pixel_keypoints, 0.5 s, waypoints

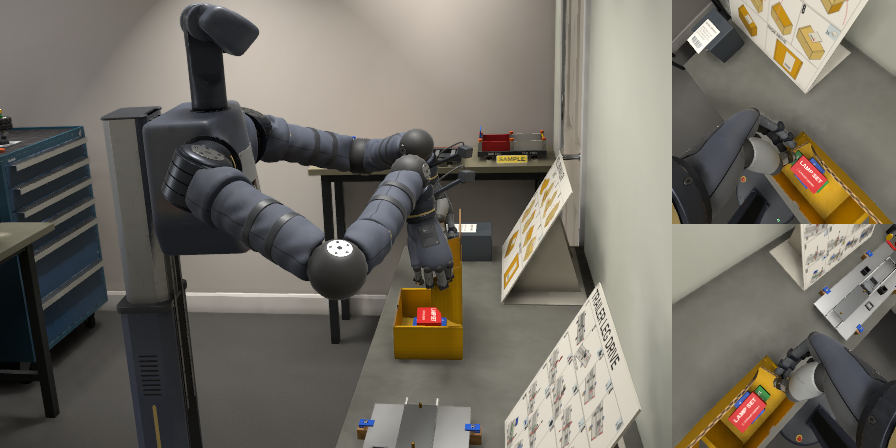R 206 105 1625, 18 64 74, 19 72 -67, 1, tips 14 34 124, 21 49 124, 7 52 125, -12 47 120, -28 49 109. L 235 42 1836, 3 96 -29, -40 -25 -88, 1, tips 18 -36 125, 28 -51 124, 7 -54 125, -12 -47 120, -27 -50 109. Base. Camera 736, -6 -96 -28

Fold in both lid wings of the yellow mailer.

R600516498607578492613585494t500498500i500502500m501502500r500501500l500501500 L603446498607525506612525501t500501500i500499500m500499500r500500500l500499500 B500500500
